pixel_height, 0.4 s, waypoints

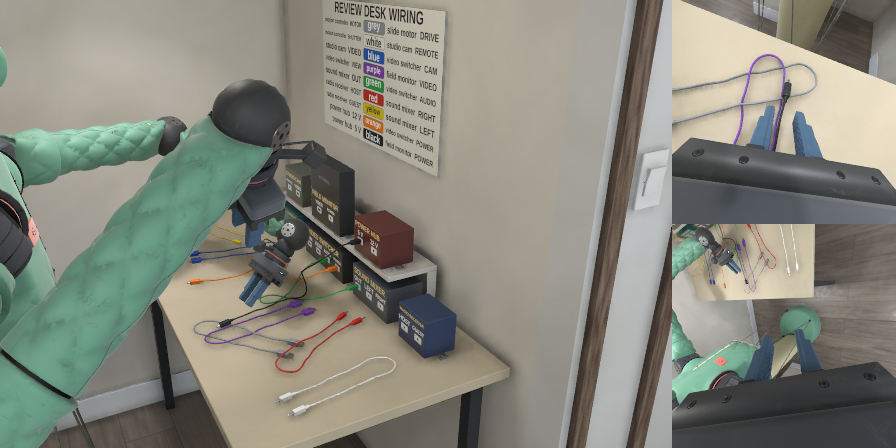R -128 344 811, -15 85 50, 51 50 -70, 30. L -244 828 1471, -58 70 -41, -57 0 82, 26. Base. Camera 890, -1 39 92, 100 1 0

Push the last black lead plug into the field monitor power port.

R245227546 L228313036501505499500
